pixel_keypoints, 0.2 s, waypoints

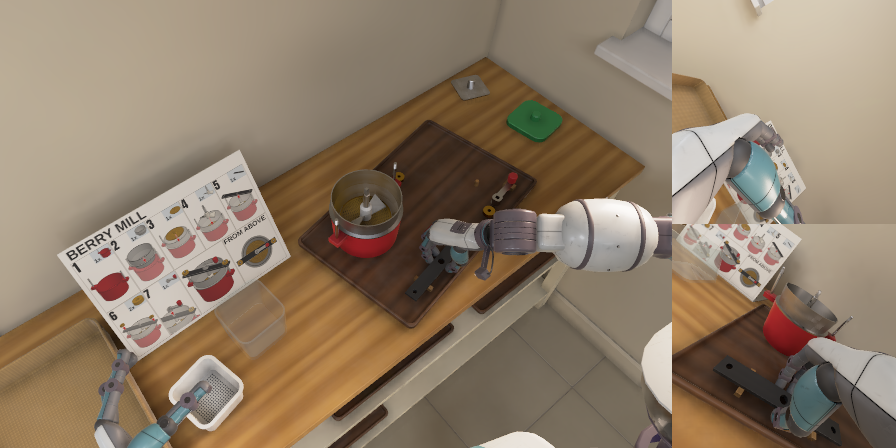R 249 85 1287, -1 54 84, -75 -56 35, 29, tips 22 32 154, 34 81 155, 9 82 155. L -265 231 822, 37 -81 46, 92 23 -33, 119, tips 21 13 152, 30 -130 154, 6 -130 154. Base. Camera 1146, -2 -57 -82

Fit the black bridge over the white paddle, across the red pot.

R613512500609558502598546498t500511497i499495498m500496498 L282843500 B500500500
